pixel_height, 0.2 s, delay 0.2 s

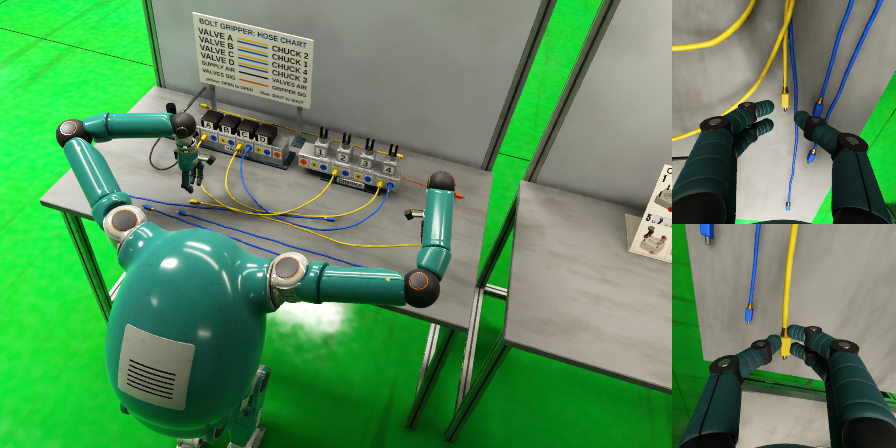R 370 1178 1054, 6 100 0, 0 0 100, 6, tips 0 -11 145, 12 11 146, -12 13 147. L -356 1211 1278, 1 100 0, -20 0 -98, 22, tips 0 20 145, 12 -19 146, -12 -19 146. Base. Camera 1293, 6 73 69, 100 -8 0

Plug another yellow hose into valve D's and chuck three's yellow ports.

R427243115500500500494t500520490i500486494m500482493 L186187058519495496501t500500500i500500500m500500500 B500500500
